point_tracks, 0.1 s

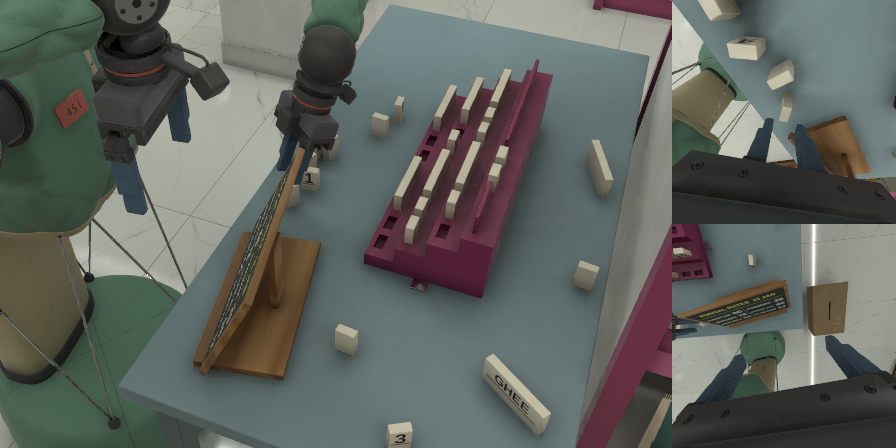R -190 -63 795, -1 71 71, -24 68 -69, 110. L -76 -89 1225, -30 80 53, 53 60 -60, 30. Base. Camera 877, 0 -71 -70
0: (137.5, 68.0, 0.711)
1: (180.9, 127.7, 0.840)
2: (132.1, 204.3, 0.751)
10: (309.8, 105.4, 1.162)
11: (296.6, 177.8, 1.210)
12: (281.7, 161.0, 1.240)
base: (0.000, 0.000, 0.000)

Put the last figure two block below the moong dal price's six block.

0: (137.6, 68.2, 0.711)
1: (181.0, 127.9, 0.840)
2: (132.2, 204.6, 0.751)
10: (309.6, 107.4, 1.164)
11: (296.3, 179.5, 1.212)
12: (281.6, 162.6, 1.242)
